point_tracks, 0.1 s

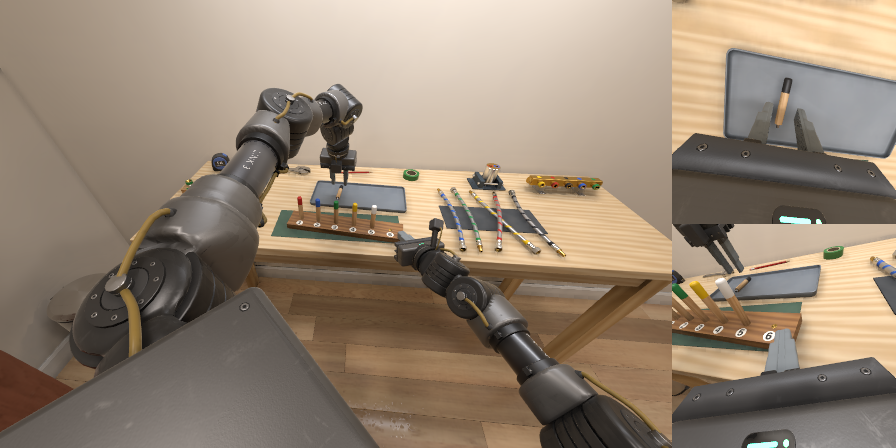R 187 34 734, -20 -35 92, 98 -13 16, 0. L 12 -150 904, 5 58 81, 98 13 -15, 31. Camera 534, 0 -76 -65
0: (422.7, 254.6, 0.624)
1: (397.9, 235.4, 0.732)
2: (404.6, 234.5, 0.735)
10: (337.2, 152.2, 0.806)
11: (345.8, 180.7, 0.900)
12: (331.3, 179.2, 0.907)

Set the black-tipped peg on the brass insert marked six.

0: (422.6, 255.7, 0.627)
1: (398.0, 237.2, 0.737)
2: (404.6, 236.3, 0.740)
10: (337.2, 157.5, 0.822)
11: (345.6, 185.0, 0.915)
12: (331.4, 183.5, 0.923)
